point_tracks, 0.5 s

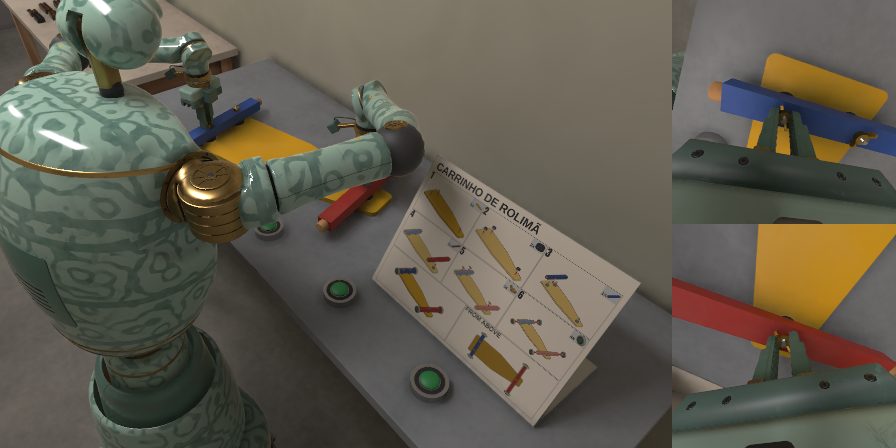R 75 -112 1286, -1 75 66, 5 -66 75, 15. L -362 -284 1475, 0 74 67, 54 -56 63, 15. Base. Camera 1648, 1 -74 -67
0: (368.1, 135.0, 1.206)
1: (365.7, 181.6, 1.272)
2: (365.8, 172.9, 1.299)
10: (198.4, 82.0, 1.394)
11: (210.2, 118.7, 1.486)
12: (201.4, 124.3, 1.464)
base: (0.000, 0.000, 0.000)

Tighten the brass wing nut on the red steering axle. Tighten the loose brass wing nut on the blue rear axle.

0: (368.1, 135.7, 1.205)
1: (365.5, 180.1, 1.278)
2: (366.1, 175.2, 1.293)
10: (198.5, 82.1, 1.395)
11: (208.4, 120.1, 1.482)
12: (203.5, 123.2, 1.469)
